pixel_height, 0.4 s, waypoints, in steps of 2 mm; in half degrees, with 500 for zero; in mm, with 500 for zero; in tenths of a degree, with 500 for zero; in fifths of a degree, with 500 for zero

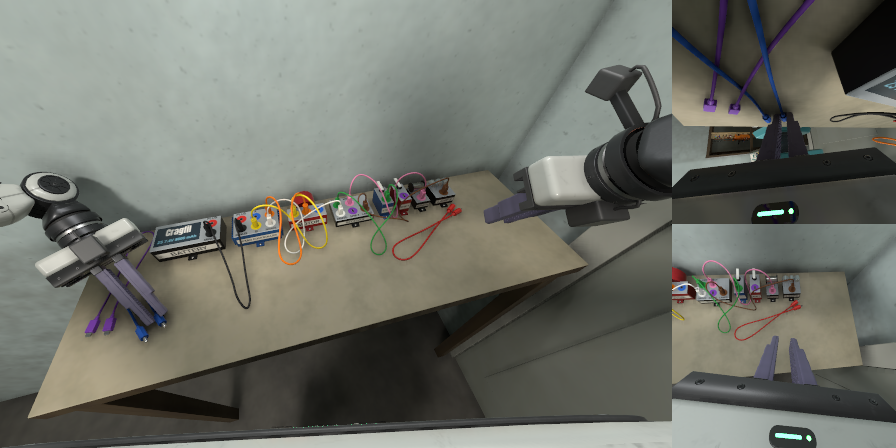R 275 301 274, -2 88 47, 100 0 4, 21. L -326 438 160, 58 62 -53, 67 0 74, 11. Base. Head -2 50. Camera 1337, 0 76 65, 100 0 0

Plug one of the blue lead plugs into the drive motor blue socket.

R500214518 L140304469500500500489
